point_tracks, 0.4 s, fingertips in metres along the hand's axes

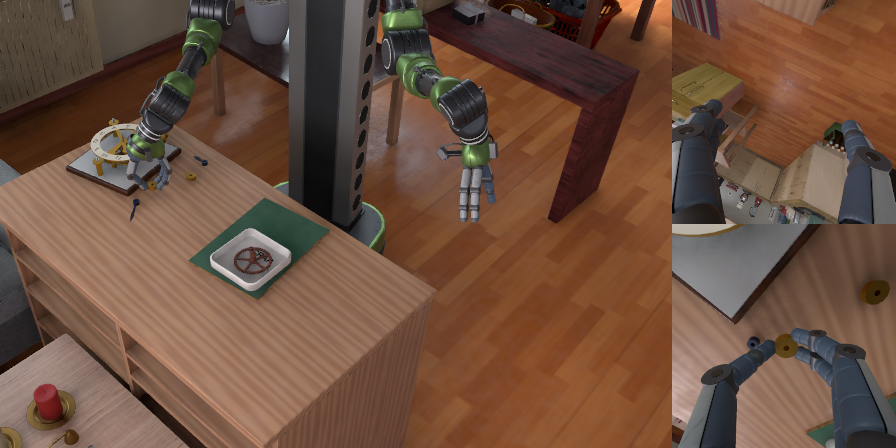R -469 -103 1918, -4 74 67, 93 -22 30, 16, tips 0 -16 145, 12 16 147, -12 18 147. L 303 -39 1585, 11 96 25, 47 -28 84, 126, tips 0 75 145, 12 -74 147, -12 -74 147. Base. Camera 2073, 4 -74 -67
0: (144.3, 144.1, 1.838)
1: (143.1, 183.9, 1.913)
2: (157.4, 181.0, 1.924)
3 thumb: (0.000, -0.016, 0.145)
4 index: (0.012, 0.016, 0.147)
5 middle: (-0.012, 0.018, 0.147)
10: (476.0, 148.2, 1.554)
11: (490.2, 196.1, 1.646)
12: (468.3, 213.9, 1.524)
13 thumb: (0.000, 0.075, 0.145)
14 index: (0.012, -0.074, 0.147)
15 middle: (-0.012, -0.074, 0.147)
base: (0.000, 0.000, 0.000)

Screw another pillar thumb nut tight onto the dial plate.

0: (109.1, 118.0, 1.830)
1: (112.5, 159.0, 1.906)
2: (120.5, 156.2, 1.916)
3 thumb: (0.000, -0.008, 0.142)
4 index: (0.012, 0.009, 0.145)
5 middle: (-0.012, 0.009, 0.144)
10: (475.8, 148.0, 1.554)
11: (490.0, 195.8, 1.646)
12: (468.1, 213.7, 1.524)
